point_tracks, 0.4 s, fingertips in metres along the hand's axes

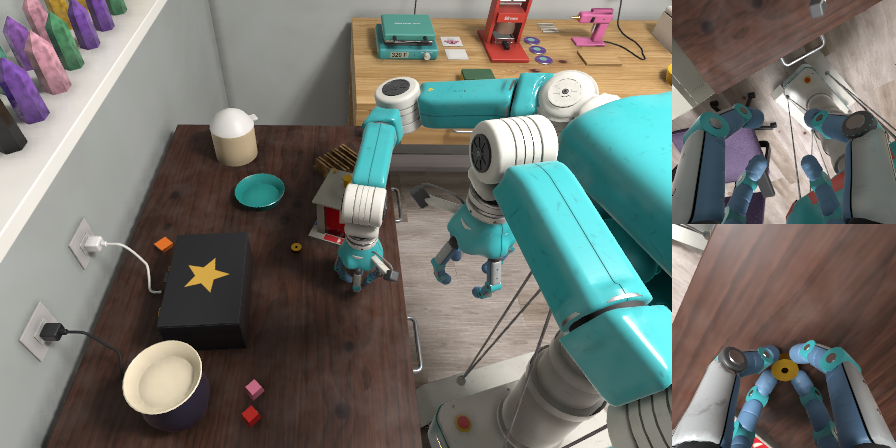R 46 113 932, -1 68 73, -99 -12 10, 19, tips 0 -15 124, 16 0 124, 0 18 124, -17 0 124. L 185 67 638, -1 68 73, -29 -70 65, 49, tips 0 32 123, 31 0 123, 0 -31 123, -31 0 123. Camera 775, 1 -68 -73
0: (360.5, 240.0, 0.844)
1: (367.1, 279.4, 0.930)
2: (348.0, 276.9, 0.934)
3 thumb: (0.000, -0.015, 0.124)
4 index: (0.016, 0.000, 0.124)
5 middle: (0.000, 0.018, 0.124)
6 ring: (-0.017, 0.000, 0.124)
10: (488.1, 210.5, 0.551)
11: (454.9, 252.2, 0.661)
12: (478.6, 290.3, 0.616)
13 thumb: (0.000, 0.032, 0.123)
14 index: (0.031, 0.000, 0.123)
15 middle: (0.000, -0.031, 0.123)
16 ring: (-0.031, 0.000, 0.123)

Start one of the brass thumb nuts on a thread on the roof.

0: (360.3, 239.4, 0.844)
1: (362.6, 278.3, 0.931)
2: (352.1, 276.9, 0.933)
3 thumb: (0.000, -0.002, 0.116)
4 index: (-0.003, 0.000, 0.113)
5 middle: (0.000, -0.001, 0.114)
6 ring: (0.001, 0.000, 0.113)
10: (488.3, 210.4, 0.551)
11: (455.0, 252.1, 0.661)
12: (478.8, 290.2, 0.616)
13 thumb: (0.000, 0.031, 0.123)
14 index: (0.032, 0.000, 0.123)
15 middle: (0.000, -0.032, 0.123)
16 ring: (-0.032, 0.000, 0.123)
